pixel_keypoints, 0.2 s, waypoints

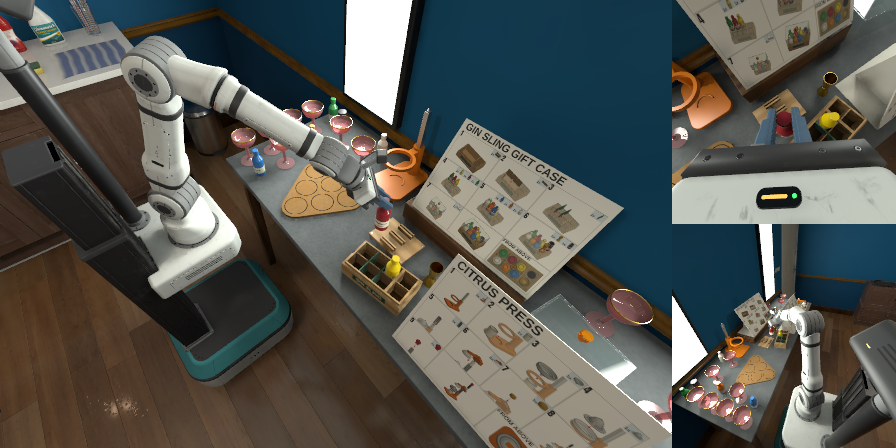R 133 -59 839, 66 39 64, 11 79 -60, 20. Base. Camera 857, 0 -62 -79

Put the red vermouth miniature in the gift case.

R521461485549490475551499489 B500500500
